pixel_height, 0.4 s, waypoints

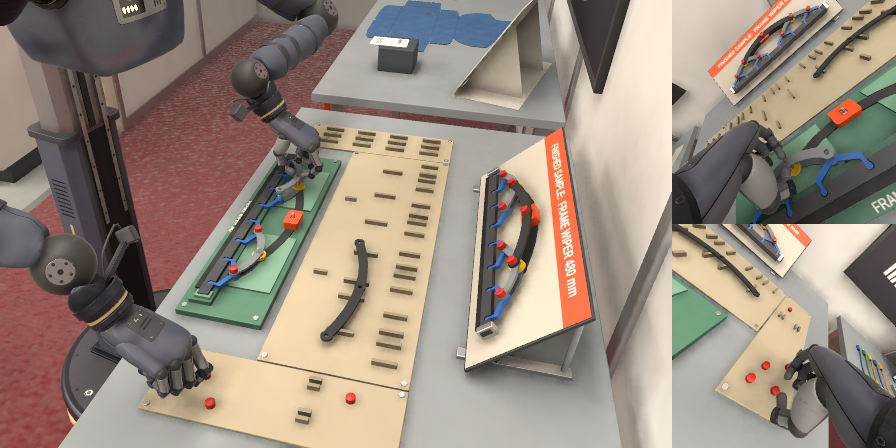R -207 637 520, 0 100 0, 97 0 -25, 10, tips 18 29 106, 17 65 108, 6 43 74, -10 40 66, -21 39 60. L -65 622 1037, -1 100 -1, -96 -1 26, 4, tips 18 -33 107, 18 -59 109, 7 -45 63, -10 -42 57, -22 -42 51. Camera 658, 1 58 81, 100 -2 0

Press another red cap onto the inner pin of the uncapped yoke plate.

R174384016500500500499t500500500i500499500m500500500r500500500l501500500 L299177036500502497496t500494497i501508496m500500500r500500500l500500500
